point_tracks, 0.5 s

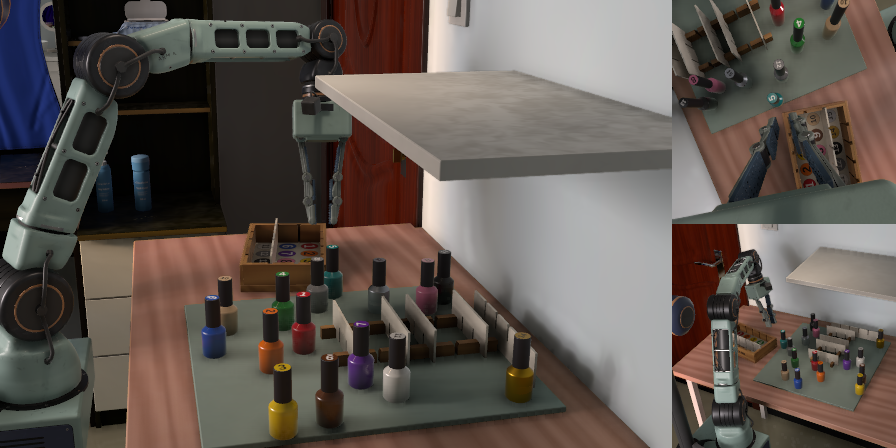R -22 -20 1395, 1 100 2, -100 1 -8, 21. Base. Camera 536, 0 -95 -30
0: (320.8, 138.3, 1.393)
1: (333.9, 210.6, 1.397)
2: (309.3, 210.8, 1.394)
base: (0.000, 0.000, 0.000)

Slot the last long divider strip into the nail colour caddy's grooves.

0: (362.7, 154.7, 1.331)
1: (380.1, 228.5, 1.308)
2: (354.0, 229.2, 1.303)
